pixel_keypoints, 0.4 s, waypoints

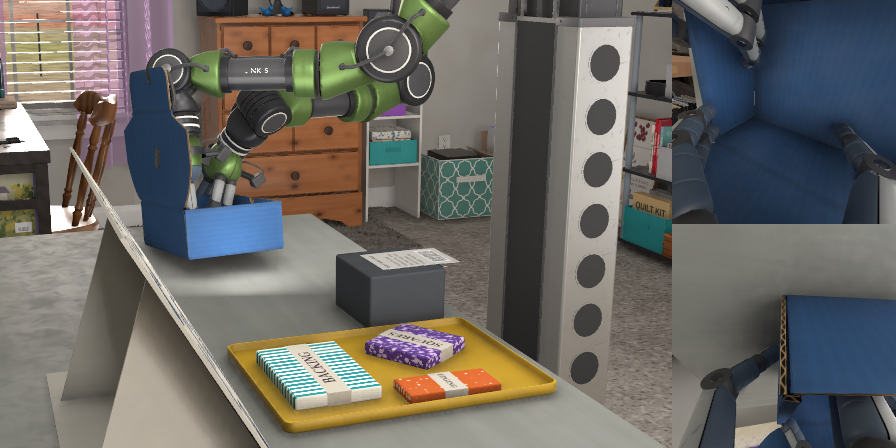R -236 4 1795, -32 94 -11, 56 10 -82, 3, tips 0 -10 141, 12 11 144, -12 8 143. L -262 -8 1689, -16 86 49, 44 51 -74, 126, tips 0 65 146, 12 -78 142, -12 -78 143. Base. Camera 454, 1 -97 -24

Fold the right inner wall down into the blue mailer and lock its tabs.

R388413501364508500368510503t500524487i500479490m500484492 L347406507358533505331482500t500494502i500516506m500515506
